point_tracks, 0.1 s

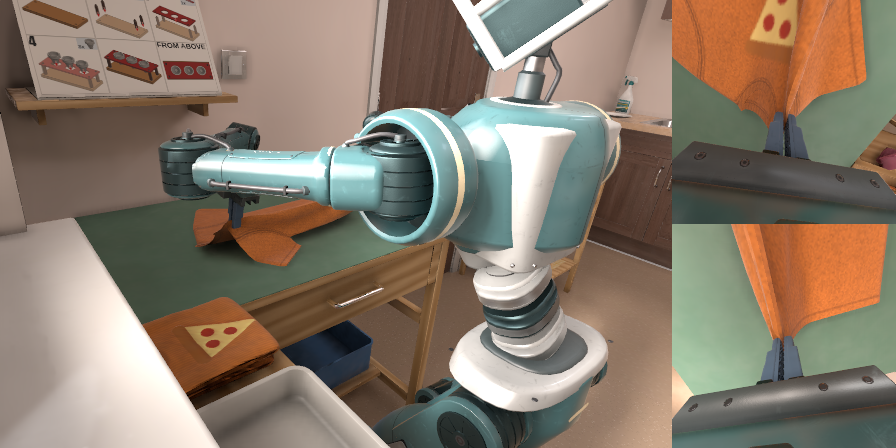R 72 -104 1325, -18 85 49, -67 -48 58, 3. L -241 -6 1040, -19 85 49, 66 48 -58, 5. Base. Camera 516, 7 -92 -39
0: (367.3, 152.0, 1.265)
1: (361.5, 190.5, 1.318)
2: (356.1, 187.1, 1.331)
10: (237.8, 175.0, 0.981)
11: (236.5, 223.1, 1.033)
12: (231.1, 218.2, 1.047)
base: (0.000, 0.000, 0.000)

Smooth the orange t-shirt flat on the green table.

0: (366.7, 144.7, 1.262)
1: (359.1, 182.7, 1.318)
2: (354.5, 179.7, 1.329)
10: (236.0, 166.2, 0.977)
11: (234.0, 214.3, 1.031)
12: (228.3, 208.8, 1.046)
